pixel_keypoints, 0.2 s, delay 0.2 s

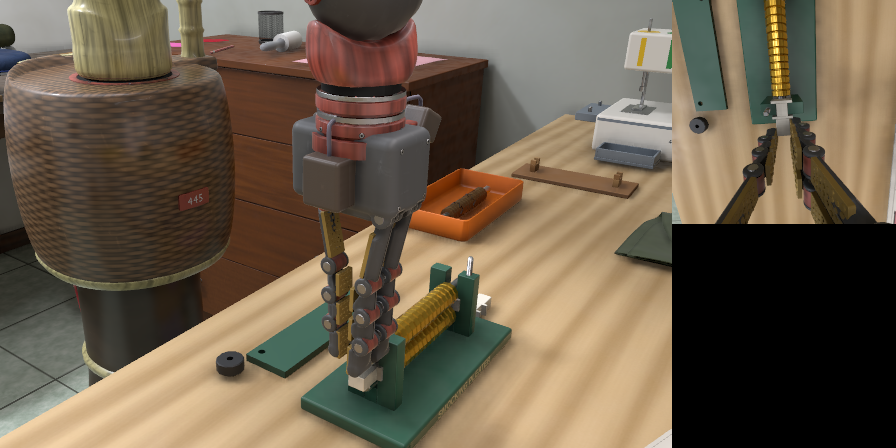R 15 93 535, -1 92 38, 80 24 -56, 15. Camera 383, 1 -93 -38

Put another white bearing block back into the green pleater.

R521474502494662510543693495
